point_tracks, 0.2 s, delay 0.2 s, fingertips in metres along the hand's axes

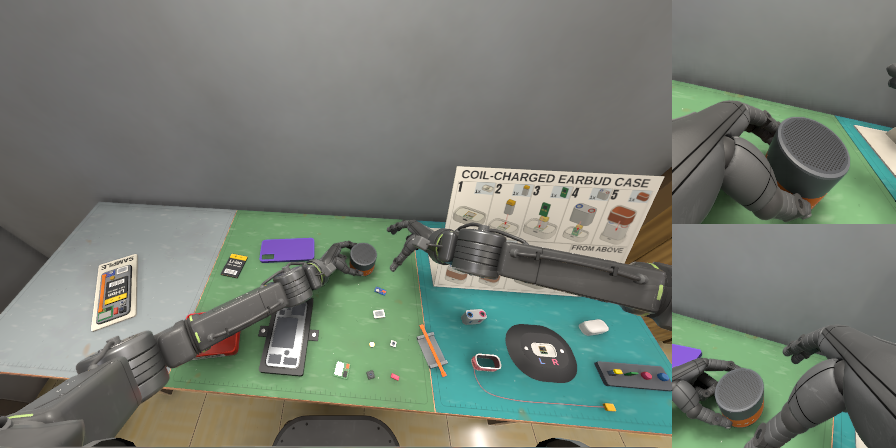R 127 52 605, -55 49 68, 11 -76 64, 81, tips 12 -11 103, 20 89 104, 5 90 105, -8 34 55, -18 33 50. L 57 94 705, 86 25 44, 10 77 -63, 57, tips 8 -5 104, 19 -74 105, 5 -74 106, -9 -36 47, -18 -35 43. Base. Camera 1438, 0 -64 -77
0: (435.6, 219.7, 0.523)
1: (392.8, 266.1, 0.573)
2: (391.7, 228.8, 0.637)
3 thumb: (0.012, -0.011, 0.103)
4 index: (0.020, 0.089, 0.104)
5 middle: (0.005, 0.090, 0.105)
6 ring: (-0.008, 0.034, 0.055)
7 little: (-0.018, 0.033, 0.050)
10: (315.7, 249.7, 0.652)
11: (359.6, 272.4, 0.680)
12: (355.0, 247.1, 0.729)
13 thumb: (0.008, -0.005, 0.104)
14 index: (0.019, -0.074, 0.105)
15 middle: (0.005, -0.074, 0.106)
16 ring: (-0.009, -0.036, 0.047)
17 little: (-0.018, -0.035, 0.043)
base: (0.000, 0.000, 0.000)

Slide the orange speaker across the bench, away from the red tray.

0: (458.1, 212.1, 0.491)
1: (410.7, 262.1, 0.540)
2: (407.5, 223.3, 0.604)
3 thumb: (0.013, -0.011, 0.103)
6 ring: (-0.009, 0.034, 0.055)
7 little: (-0.017, 0.033, 0.049)
10: (342.5, 231.0, 0.683)
11: (382.9, 251.0, 0.716)
12: (378.1, 232.5, 0.755)
13 thumb: (0.017, -0.050, 0.092)
14 index: (0.017, -0.048, 0.101)
15 middle: (0.005, -0.052, 0.102)
